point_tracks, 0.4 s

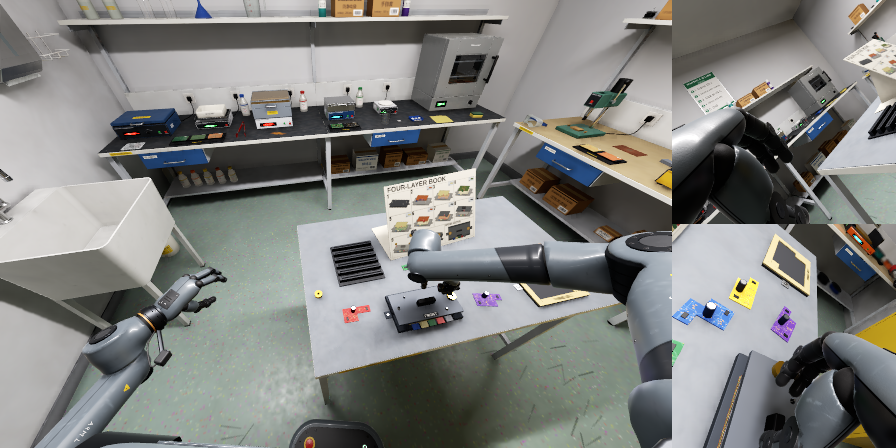R 318 202 724, -9 74 67, 99 13 0, 46, tips 16 15 123, 26 78 124, 6 78 124, -13 41 66. L -343 185 637, 30 14 94, -35 93 -3, 46, tips 17 -15 123, 26 -78 125, 6 -78 125, -13 -40 67. Base. Head 3 45. Camera 751, 0 -71 -70
0: (449.4, 262.5, 0.644)
1: (423.0, 284.3, 0.724)
2: (443.4, 286.9, 0.724)
3: (0.016, 0.015, 0.123)
4: (0.026, 0.078, 0.124)
5: (0.006, 0.078, 0.124)
6: (-0.013, 0.041, 0.066)
10: (173.2, 294.9, 0.524)
11: (210.2, 299.1, 0.636)
12: (218.8, 277.2, 0.638)
13: (0.017, -0.015, 0.123)
14: (0.026, -0.078, 0.125)
15: (0.006, -0.078, 0.125)
16: (-0.013, -0.040, 0.067)
base: (0.000, 0.000, 0.000)
head: (0.047, 0.779)

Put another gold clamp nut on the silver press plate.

0: (407.9, 257.4, 0.667)
1: (388.5, 287.3, 0.719)
2: (403.7, 281.2, 0.749)
10: (173.3, 294.9, 0.524)
11: (210.2, 299.2, 0.636)
12: (218.9, 277.1, 0.638)
16: (-0.013, -0.041, 0.066)
head: (0.045, 0.779)
